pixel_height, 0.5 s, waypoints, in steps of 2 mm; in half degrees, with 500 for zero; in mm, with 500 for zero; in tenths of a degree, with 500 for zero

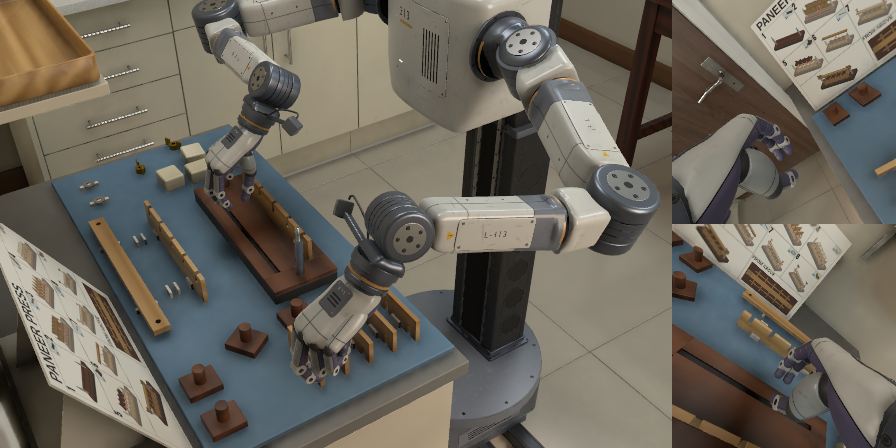R -213 842 1193, 0 100 0, -86 0 -51, 19, tips 15 29 125, 24 64 125, 6 64 125, -10 41 64, -21 39 59. L -40 784 725, 0 100 0, 86 0 52, 20, tips 15 -29 124, 24 -64 125, 6 -64 125, -9 -40 66, -21 -39 60. Base. Camera 1758, -2 60 80, 100 3 0

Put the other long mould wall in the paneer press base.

R169221450499499500500t500500500i500500500m500500500r500499501l500500501 L325363487500500500501t500501500i500499500m500500500r500500500l500500500
